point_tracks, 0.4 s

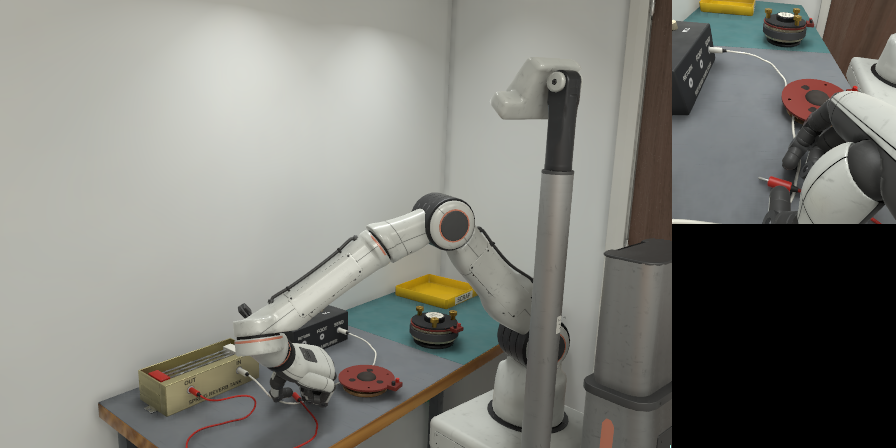R -86 378 1283, -21 78 59, 89 -9 44, 11, tips 25 44 155, 25 90 157, 9 62 105, -14 57 94, -30 56 84. Camera 1489, 1 -98 -20
0: (306.2, 359.5, 1.213)
1: (289.6, 395.8, 1.277)
2: (302.5, 392.7, 1.290)
3: (0.025, 0.044, 0.155)
4: (0.025, 0.090, 0.157)
5: (0.009, 0.062, 0.105)
6: (-0.014, 0.057, 0.094)
7: (-0.030, 0.056, 0.084)

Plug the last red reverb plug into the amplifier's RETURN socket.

0: (305.9, 366.1, 1.216)
1: (289.7, 402.1, 1.280)
2: (302.5, 399.0, 1.294)
3: (0.025, 0.043, 0.155)
